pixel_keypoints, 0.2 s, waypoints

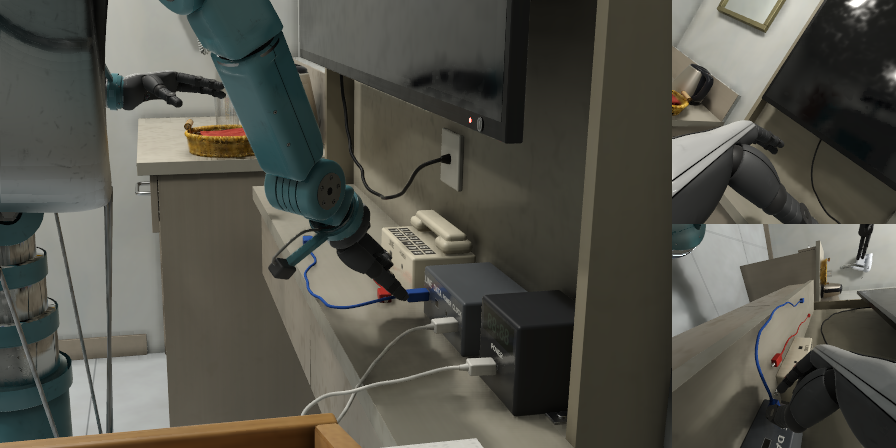R 75 79 1136, 67 69 25, -11 -24 96, 11, tips 15 28 124, 16 65 125, 6 44 74. L -243 -227 1588, 85 30 -42, -51 32 -80, 96, tips 15 12 123, 21 -106 124, 4 -106 125. Base. Camera 405, 0 -97 -25

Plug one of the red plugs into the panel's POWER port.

R493482501559587498555575502t501500500i500500500m499500499 L311283500 B500500500
